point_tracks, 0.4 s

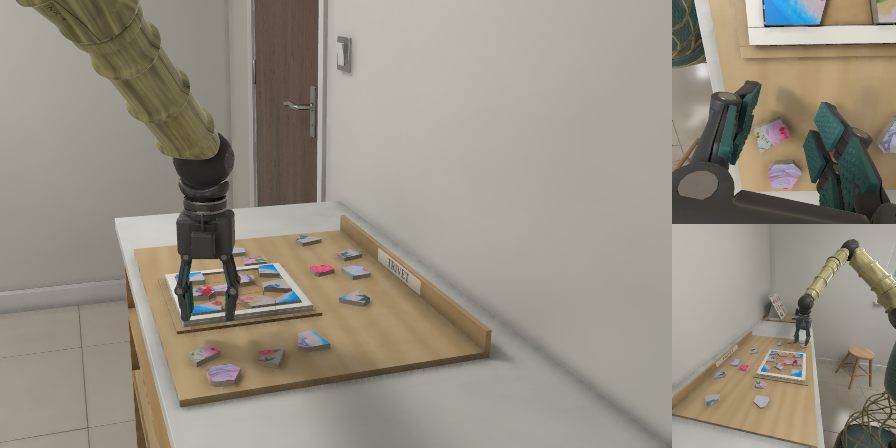R -196 125 1166, -2 95 30, 100 1 4, 53. Camera 1342, 2 -96 -29
0: (205.4, 229.8, 1.130)
1: (184.1, 303.7, 1.165)
2: (231.9, 303.8, 1.168)

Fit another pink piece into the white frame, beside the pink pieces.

0: (213.4, 259.5, 1.045)
1: (190.9, 337.4, 1.082)
2: (241.3, 340.1, 1.076)
